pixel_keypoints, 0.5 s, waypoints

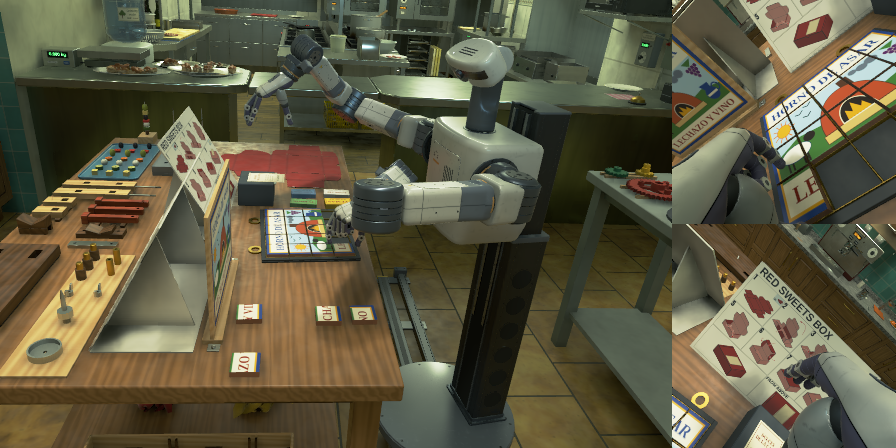R -190 -295 1505, -6 90 43, -97 5 -24, 96, tips 15 -12 123, 21 106 124, 4 106 125, -13 107 122, -28 104 102. L 20 44 1375, -17 90 41, 97 9 21, 41, tips 15 -8 124, 15 -85 125, 7 -44 70, -10 -40 61, -22 -41 55. Base. Camera 667, 6 -90 -43

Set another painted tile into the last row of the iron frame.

R434282500 L512465434514533436493530437t500499500i500500500m500500504r500500503l501501504 B500501500
